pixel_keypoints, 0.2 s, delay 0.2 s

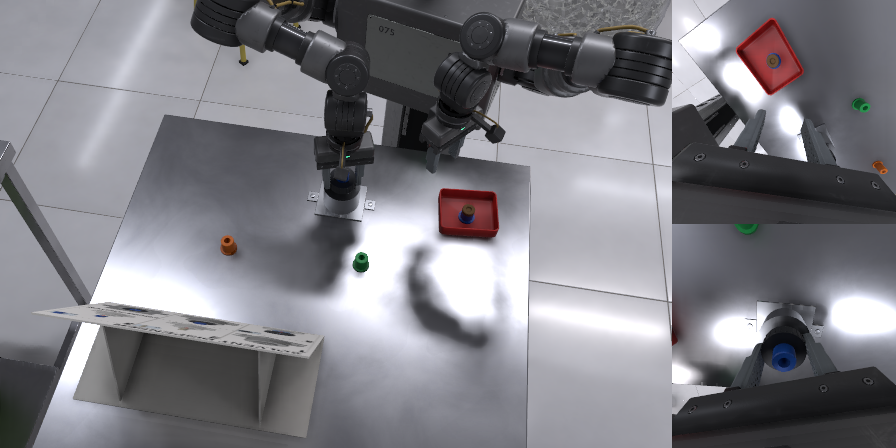R 13 -89 1421, -2 54 84, -99 12 -10, 53. L 206 -126 1340, -3 55 83, -77 52 -37, 50. Camera 1218, 2 -54 -84

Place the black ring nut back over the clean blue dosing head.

R507377500526430500485437500 L616338500
